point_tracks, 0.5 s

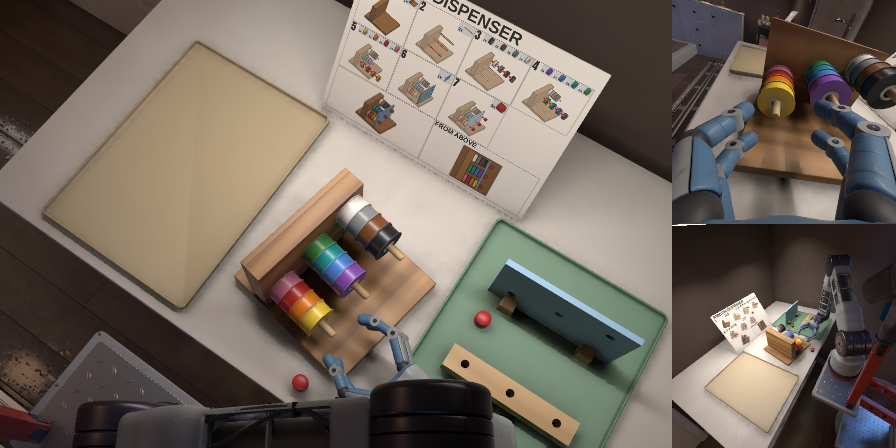R 25 183 1055, -66 -58 49, 66 -75 0, 61, tips 19 -38 146, 18 38 147, -18 39 146, -18 -39 146. Base. Camera 1124, -1 -37 -93
0: (407.2, 398.2, 0.997)
1: (334.1, 362.9, 1.055)
2: (369.1, 323.2, 1.055)
3: (0.019, -0.038, 0.146)
4: (0.018, 0.038, 0.147)
5: (-0.018, 0.039, 0.146)
6: (-0.018, -0.039, 0.146)
base: (0.000, 0.000, 0.000)

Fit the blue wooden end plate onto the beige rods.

0: (458.1, 371.8, 0.927)
1: (385.5, 351.6, 1.015)
2: (418.7, 307.3, 1.020)
3: (0.019, -0.039, 0.146)
4: (0.018, 0.039, 0.147)
